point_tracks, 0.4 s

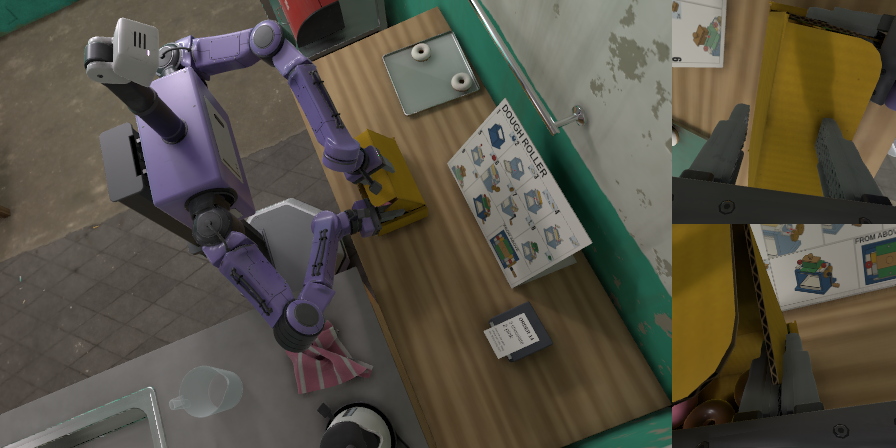R 174 -39 1359, 94 -24 26, 31 89 -32, 6. L 116 -133 1288, 50 14 85, -79 48 38, 56. Base. Camera 1410, -18 -30 -94
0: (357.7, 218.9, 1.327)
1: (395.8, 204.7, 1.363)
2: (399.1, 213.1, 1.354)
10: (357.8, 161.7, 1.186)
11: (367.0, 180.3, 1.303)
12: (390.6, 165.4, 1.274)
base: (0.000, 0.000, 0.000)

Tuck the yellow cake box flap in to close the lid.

0: (357.7, 219.2, 1.328)
1: (396.0, 205.8, 1.363)
2: (398.6, 212.3, 1.356)
10: (367.5, 161.3, 1.203)
11: (376.9, 178.5, 1.317)
12: (393.0, 169.0, 1.300)
